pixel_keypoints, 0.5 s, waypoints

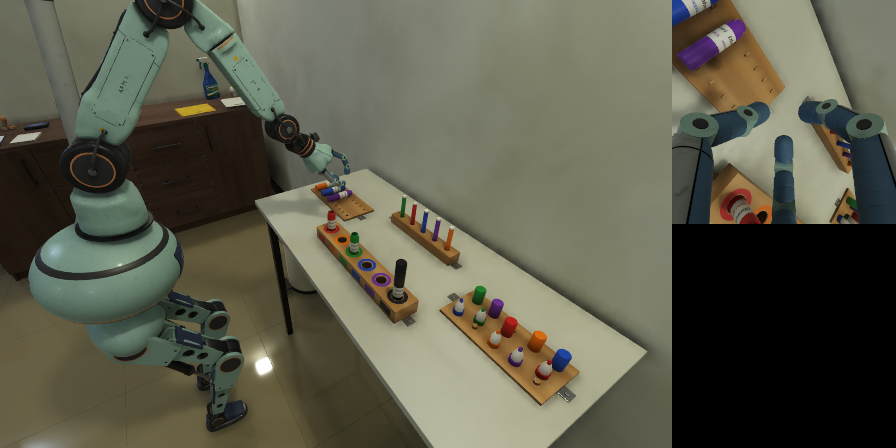R 16 -148 1014, 63 42 65, 71 2 -70, 30, tips 0 -23 147, 20 12 147, -20 11 147. Base. Camera 609, -2 -82 -58

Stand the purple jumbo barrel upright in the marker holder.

R494374557500420549516420551t500500500i500500500m499500500 B500500500
